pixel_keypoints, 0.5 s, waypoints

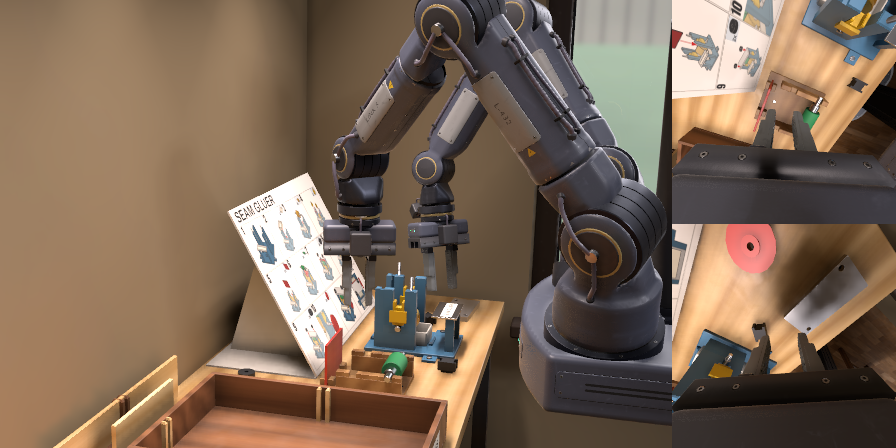R 205 115 1759, 8 100 2, 90 -8 43, 36. L 35 115 1440, -1 98 22, 100 0 4, 22. Base. Camera 552, 2 -98 -21

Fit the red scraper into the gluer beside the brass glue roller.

R600495500 L499534492510647487485643496 B500500500
